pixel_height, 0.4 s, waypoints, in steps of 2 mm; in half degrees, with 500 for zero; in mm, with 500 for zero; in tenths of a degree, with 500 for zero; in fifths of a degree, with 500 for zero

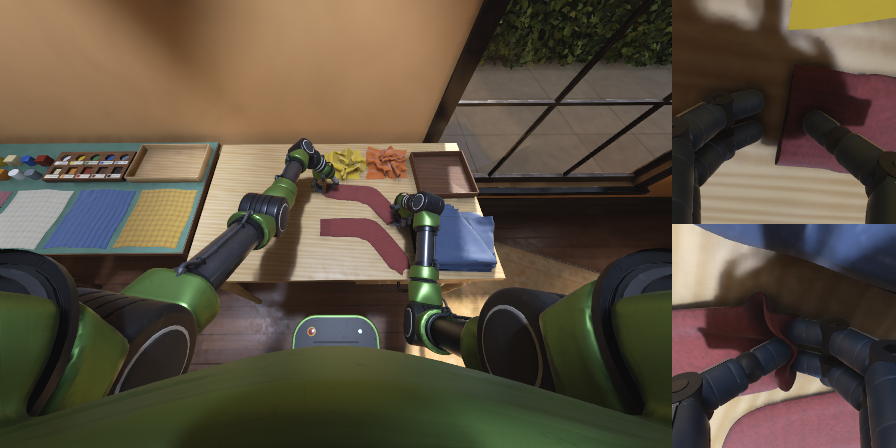R 249 808 444, -2 100 2, 42 2 -91, 0, tips 0 -5 136, 12 10 141, -12 10 141. L -47 808 606, 2 100 3, 100 -2 0, 26, tips 0 22 144, 12 -22 146, -12 -22 145. Base. Head 0 62. Camera 1625, 0 88 47, 100 0 0

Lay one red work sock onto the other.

R395218408500500499526t500481510i500513506m500512506 L325187408500500500496t500495499i500504499m500504499 B500500500
